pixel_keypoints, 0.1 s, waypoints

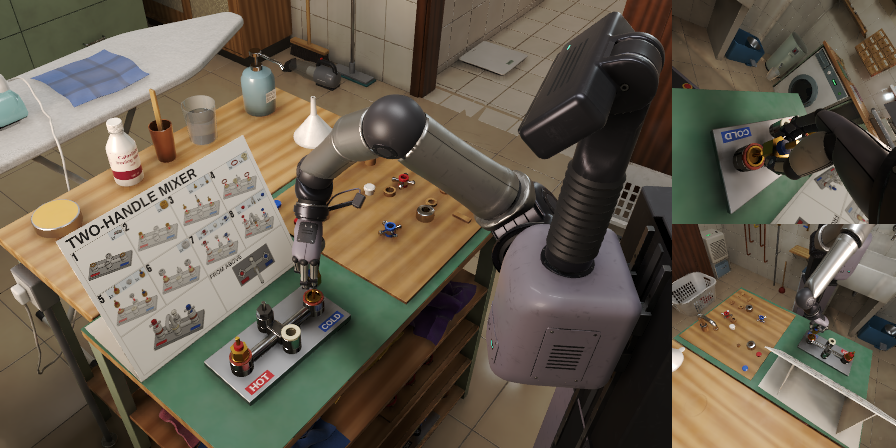R -43 100 1216, 0 74 67, -20 66 -73, 23, tips 12 22 104, 19 57 105, 5 57 105, -9 37 47. Base. Camera 1000, -1 -74 -67

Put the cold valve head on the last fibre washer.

R475513505479573500475589509t501515496i499493498m500492497r500500500 B500500500
